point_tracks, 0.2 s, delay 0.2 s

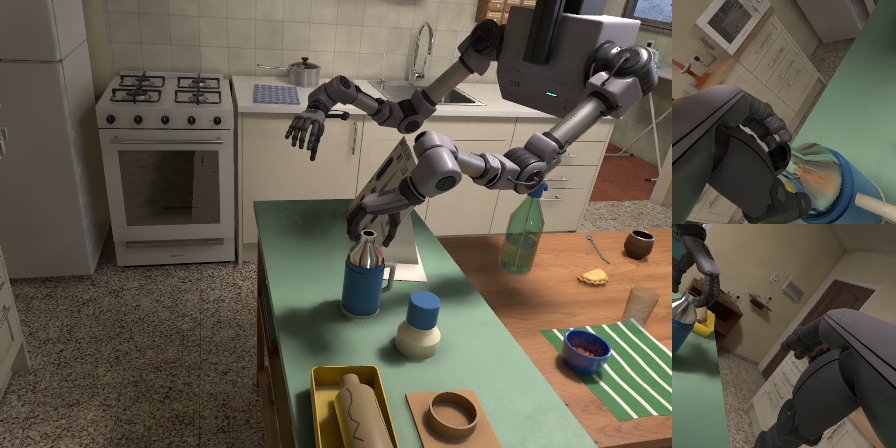R -75 -202 1457, -19 97 -12, -13 -15 -98, 96, tips 15 -13 123, 26 104 125, 5 106 125, -16 106 122, -40 103 103. L 80 29 1181, -20 89 42, 94 30 -19, 54, tips 15 -12 124, 24 -81 125, 5 -81 125, -14 -82 121, -35 -82 109. Base. Camera 1582, 8 -88 -46
0: (316.5, 109.6, 1.472)
1: (311.8, 156.1, 1.514)
2: (304.4, 144.3, 1.400)
3: (0.015, -0.013, 0.123)
4: (0.026, 0.104, 0.125)
5: (0.005, 0.106, 0.125)
6: (-0.016, 0.106, 0.122)
7: (-0.040, 0.103, 0.103)
10: (383.1, 187.2, 1.131)
11: (386.2, 240.8, 1.174)
12: (355.0, 230.9, 1.188)
13: (0.015, -0.012, 0.124)
14: (0.024, -0.081, 0.125)
15: (0.005, -0.081, 0.125)
16: (-0.014, -0.082, 0.121)
17: (-0.035, -0.082, 0.109)
base: (0.000, 0.000, 0.000)

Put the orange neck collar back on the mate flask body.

0: (316.4, 109.5, 1.472)
1: (311.7, 156.1, 1.514)
2: (304.3, 144.3, 1.400)
4: (0.026, 0.106, 0.125)
6: (-0.016, 0.106, 0.121)
7: (-0.039, 0.102, 0.103)
10: (391.6, 163.1, 1.105)
11: (398.6, 220.4, 1.144)
12: (359.8, 207.5, 1.168)
13: (0.015, -0.003, 0.124)
14: (0.025, -0.090, 0.125)
15: (0.005, -0.090, 0.125)
16: (-0.015, -0.090, 0.121)
17: (-0.036, -0.087, 0.109)
